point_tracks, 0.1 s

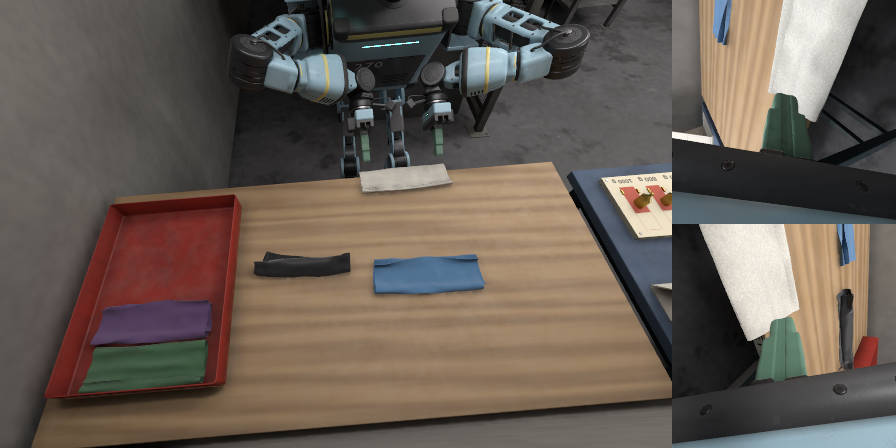R 86 -191 913, 10 99 5, 1 5 -100, 0. L 295 -209 917, 8 100 4, -1 -4 100, 0. Base. Camera 1597, -4 -51 -86
0: (361.0, 114.3, 0.907)
1: (364.7, 157.1, 0.923)
2: (365.4, 156.0, 0.903)
10: (434.6, 108.2, 0.911)
11: (436.3, 151.0, 0.927)
12: (438.6, 149.7, 0.907)
base: (0.000, 0.000, 0.000)

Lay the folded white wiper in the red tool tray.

0: (361.0, 113.8, 0.912)
1: (364.4, 156.4, 0.926)
2: (365.1, 155.2, 0.906)
10: (434.3, 108.0, 0.916)
11: (436.1, 150.6, 0.929)
12: (438.5, 149.2, 0.909)
